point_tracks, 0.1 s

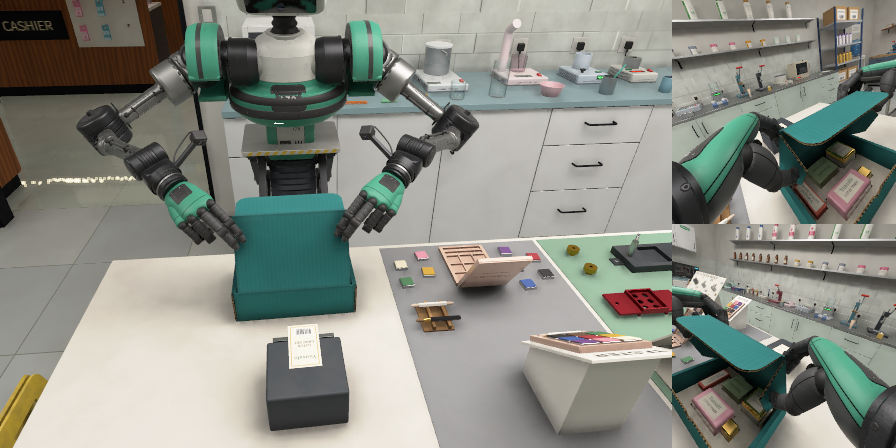R -190 25 825, 59 72 36, 40 13 -91, 41, tips 15 19 125, 23 75 125, 6 75 126, -10 41 66, -21 39 59. L 20 12 849, -57 79 22, 19 -14 97, 41, tips 16 -19 124, 23 -76 126, 7 -75 125, -10 -40 66, -21 -39 59. Base. Camera 1485, 0 -84 -54
0: (185.6, 187.7, 0.782)
1: (229.0, 233.9, 0.852)
2: (235.2, 239.0, 0.797)
3: (0.015, 0.019, 0.125)
4: (0.023, 0.075, 0.125)
5: (0.006, 0.075, 0.126)
6: (-0.010, 0.041, 0.066)
7: (-0.021, 0.039, 0.059)
10: (382.6, 177.6, 0.822)
11: (348.0, 226.8, 0.879)
12: (342.6, 231.7, 0.819)
13: (0.016, -0.019, 0.124)
14: (0.023, -0.076, 0.126)
15: (0.007, -0.075, 0.125)
16: (-0.010, -0.040, 0.066)
17: (-0.021, -0.039, 0.059)
base: (0.000, 0.000, 0.000)

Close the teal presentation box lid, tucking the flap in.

0: (191.8, 190.0, 0.830)
1: (232.0, 239.9, 0.878)
2: (237.8, 237.4, 0.822)
3: (0.018, 0.019, 0.125)
6: (-0.010, 0.041, 0.065)
10: (377.4, 180.7, 0.871)
11: (346.4, 233.2, 0.905)
12: (340.6, 231.1, 0.845)
13: (0.018, -0.019, 0.125)
14: (0.024, -0.075, 0.126)
15: (0.007, -0.074, 0.125)
